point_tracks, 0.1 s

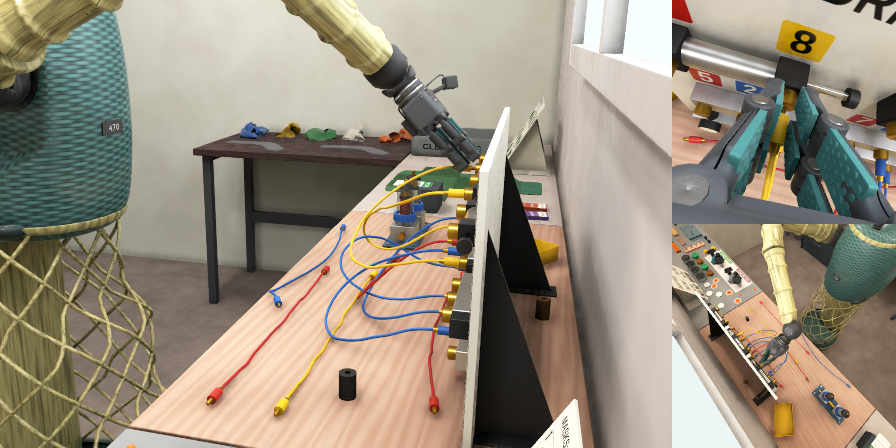R 248 -130 1314, 67 74 1, -27 26 -93, 13. Camera 527, 0 -96 -27
0: (422.7, 108.3, 1.312)
1: (465.3, 153.5, 1.329)
2: (463.6, 156.4, 1.298)

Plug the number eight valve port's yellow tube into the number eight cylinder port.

0: (429.1, 109.2, 1.309)
1: (472.0, 154.5, 1.320)
2: (471.1, 156.3, 1.301)
